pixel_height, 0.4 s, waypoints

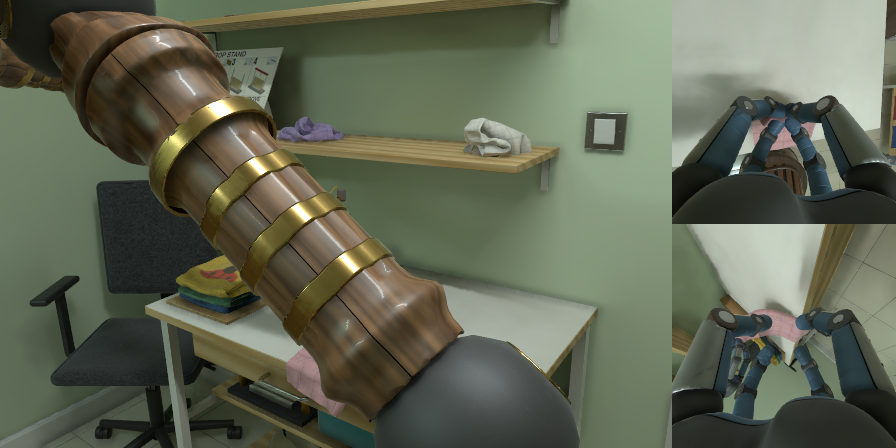R 61 508 890, -3 61 79, -94 24 -23, 54, tips 0 -37 179, 36 0 179, 0 37 179, -37 0 179. L 3 455 1151, 43 88 18, 89 -45 3, 4, tips 0 12 175, 11 3 173, -2 -12 174, -12 0 175. Base. Camera 617, -1 28 96, 100 4 0

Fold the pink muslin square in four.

R382360109500500500499t500500500i499500500m500499500r501500500 L354287128502498502496t500485491i478497485m501524483r525500482 B500500500
